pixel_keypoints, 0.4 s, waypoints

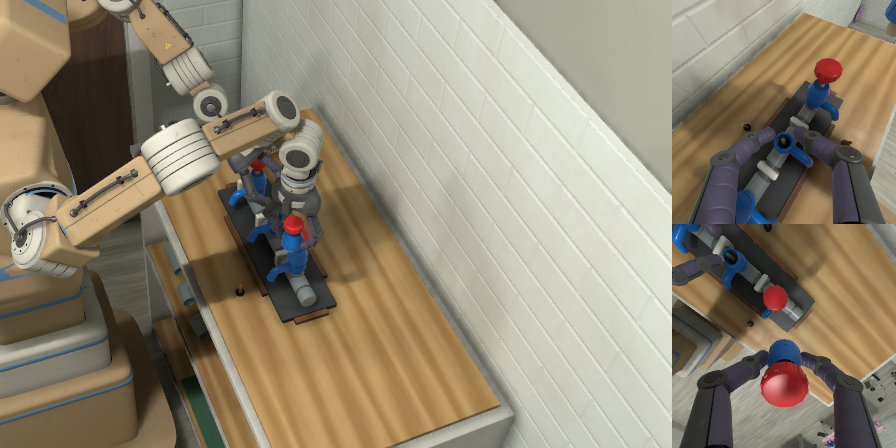R -80 26 1689, -10 66 74, 88 40 -24, 31, tips 0 -24 145, 0 24 146. L -120 -52 1850, 51 77 38, -47 62 -63, 20, tips 0 19 146, 0 -18 146. Base. Camera 1512, 10 -67 -74

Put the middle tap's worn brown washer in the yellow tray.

R462471494449531493466544495t500537479i500448465 L407394503434475502446454504t500499499i500499500 B500500500
